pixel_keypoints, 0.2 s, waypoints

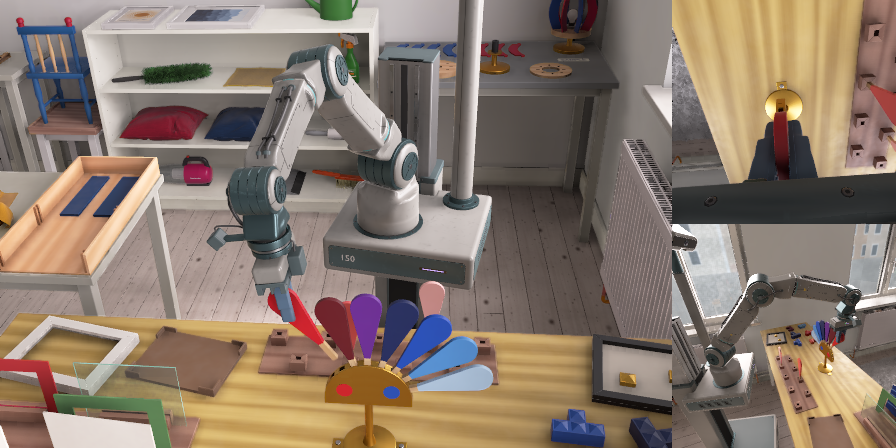R -77 142 1214, 18 86 48, 12 -51 85, 7. Base. Camera 1025, -4 -86 -51

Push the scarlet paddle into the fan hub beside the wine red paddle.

R434544495451642498453631493 B500500500
